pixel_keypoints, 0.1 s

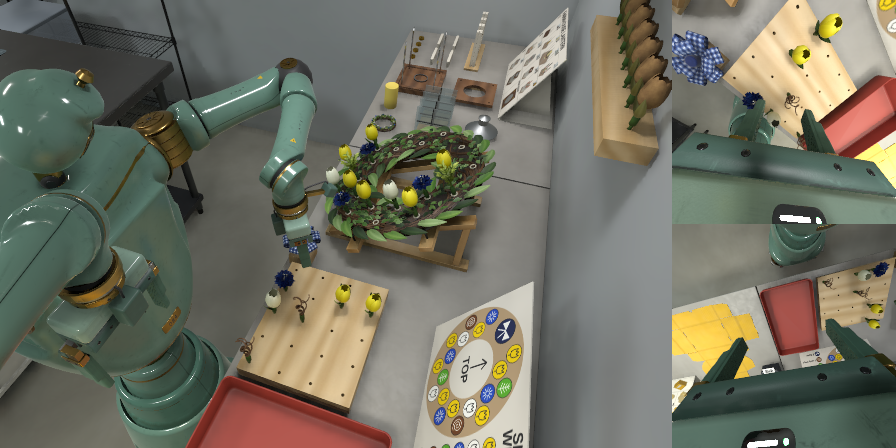R -267 148 594, 1 67 74, 35 -70 62, 110. L -71 61 978, 12 74 66, 24 63 -74, 52. Base. Camera 971, -1 -67 -75

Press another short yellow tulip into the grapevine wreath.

R261589500 L448497487458576490456539490 B500500500
